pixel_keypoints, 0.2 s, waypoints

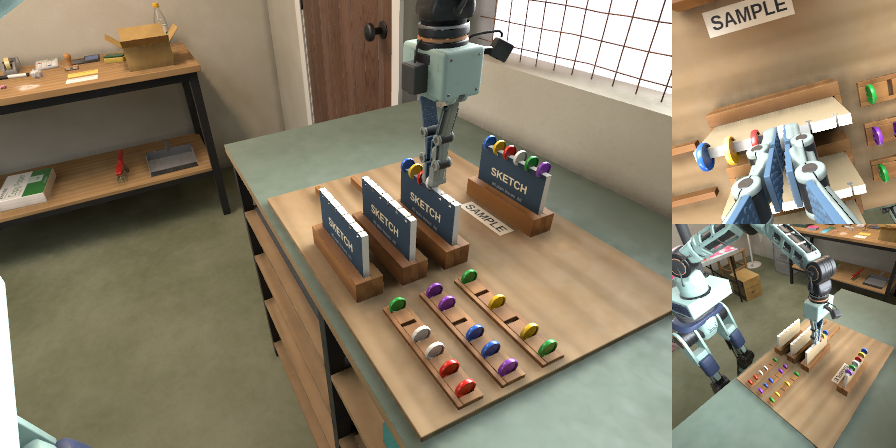R 148 -80 655, 7 83 56, 41 49 -77, 4. Base. Camera 457, -7 -82 -56

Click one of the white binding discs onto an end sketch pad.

R601310506593423504600430510 B500500500
